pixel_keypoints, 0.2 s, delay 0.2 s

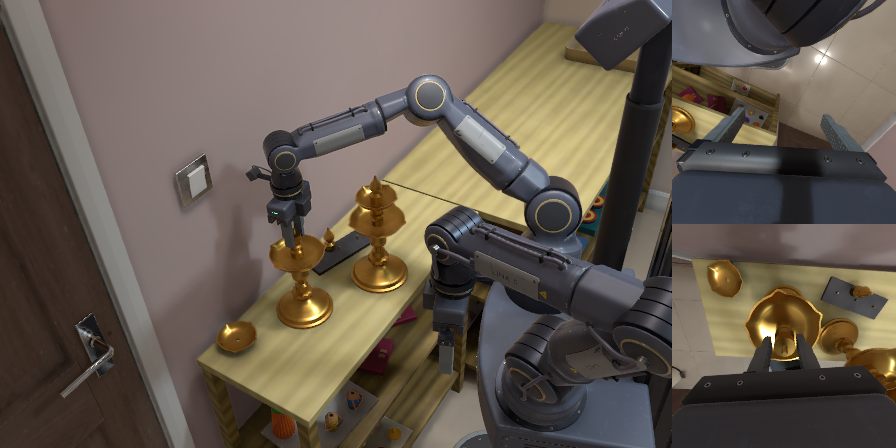R -92 27 1517, 8 78 62, 44 -59 68, 34. L 190 190 1132, 7 78 62, -24 62 -74, 110. Base. Camera 1970, -7 -78 -62

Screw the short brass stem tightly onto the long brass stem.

R451452500455521508461513492 L615591500 B500500500
